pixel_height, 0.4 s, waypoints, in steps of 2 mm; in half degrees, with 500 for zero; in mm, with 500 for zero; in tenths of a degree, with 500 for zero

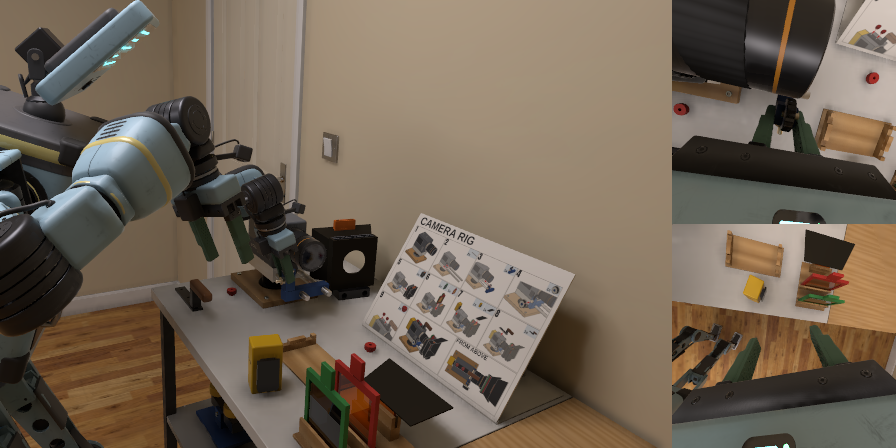R -149 304 812, 33 94 8, 78 -22 -58, 70. L -84 491 1190, 27 95 16, 54 -1 -84, 25. Base. Camera 1474, 2 29 96, 100 -6 0

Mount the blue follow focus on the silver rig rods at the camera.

R227252585 L271263492500500500475 B500500500
